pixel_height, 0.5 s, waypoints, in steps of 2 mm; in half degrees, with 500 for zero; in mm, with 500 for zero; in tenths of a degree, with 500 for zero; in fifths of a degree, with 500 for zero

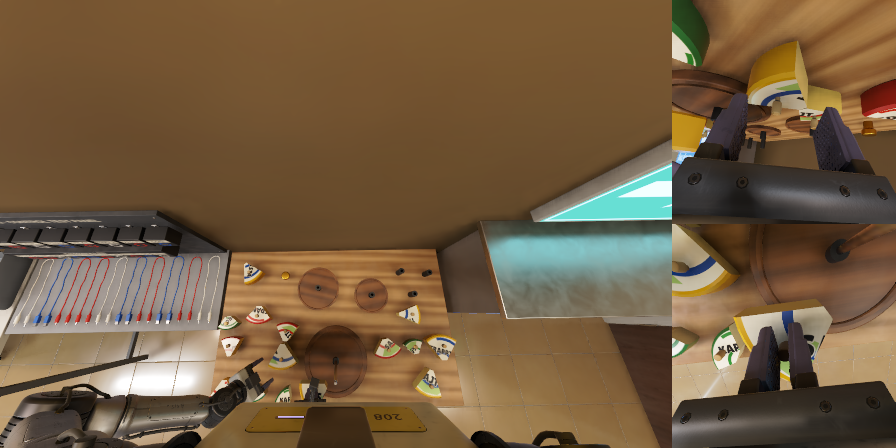R -76 868 -254, -1 95 32, 100 -1 4, 12. L -256 915 -200, 41 87 29, -57 0 82, 64. Base. Head 0 69. Camera 1878, 0 93 36, 100 0 0

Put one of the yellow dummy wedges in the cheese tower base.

R314384492499483501488 L262372482500500500500 B500500500 E499500
